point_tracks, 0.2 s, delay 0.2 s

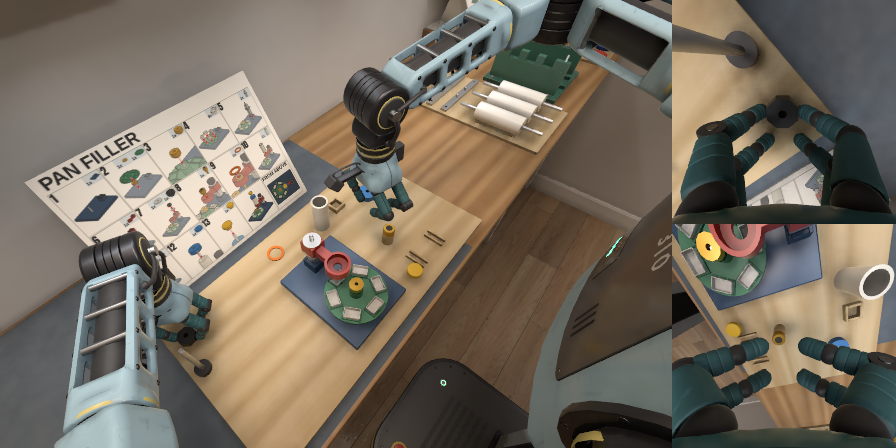R 74 -34 616, 9 58 81, -54 -65 54, 25, tips 19 -21 109, 19 20 109, -19 20 109, -19 -21 109. L -271 185 601, 4 61 79, -100 8 -2, 30, tips 18 22 131, 19 -25 131, -19 -18 131, -19 19 131. Base. Camera 608, -3 -61 -79
0: (374.7, 156.8, 0.519)
1: (381.8, 212.4, 0.604)
2: (367.5, 197.6, 0.628)
3: (0.019, -0.021, 0.109)
4: (0.019, 0.020, 0.109)
5: (-0.019, 0.020, 0.109)
6: (-0.019, -0.021, 0.109)
10: (155.9, 295.6, 0.507)
11: (172.6, 325.8, 0.601)
12: (200.1, 323.3, 0.602)
13: (0.018, 0.022, 0.131)
14: (0.019, -0.025, 0.131)
15: (-0.019, -0.018, 0.131)
16: (-0.019, 0.019, 0.131)
base: (0.000, 0.000, 0.000)

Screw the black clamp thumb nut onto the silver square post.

0: (421.5, 153.8, 0.566)
1: (411.3, 208.8, 0.648)
2: (411.2, 192.2, 0.675)
5: (-0.019, 0.021, 0.109)
6: (-0.019, -0.020, 0.109)
10: (156.3, 295.4, 0.507)
11: (172.8, 325.6, 0.601)
12: (200.5, 323.2, 0.602)
13: (0.018, 0.023, 0.131)
14: (0.019, -0.024, 0.131)
15: (-0.019, -0.011, 0.131)
16: (-0.019, 0.013, 0.131)
